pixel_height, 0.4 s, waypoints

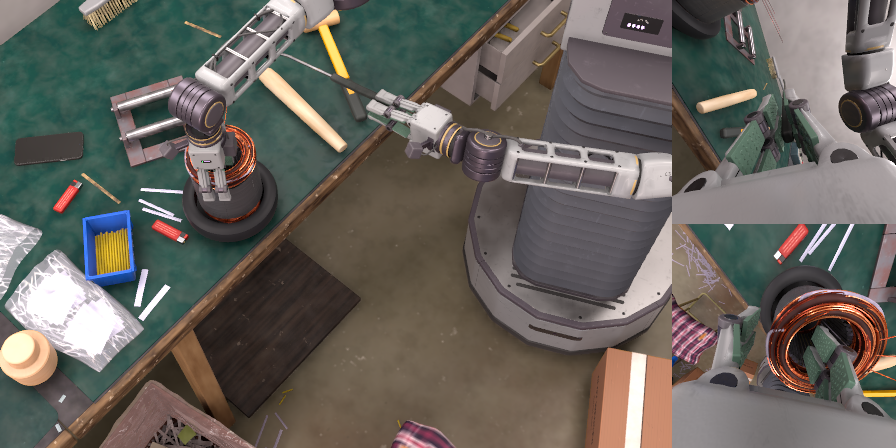R -286 1458 916, 0 100 1, 1 -1 100, 69. L 29 1417 1041, -79 13 60, -11 -99 7, 12. Camera 1641, -4 87 48, 100 4 0

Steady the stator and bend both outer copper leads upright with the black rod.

R220183156500500500460 L381105224499499499489
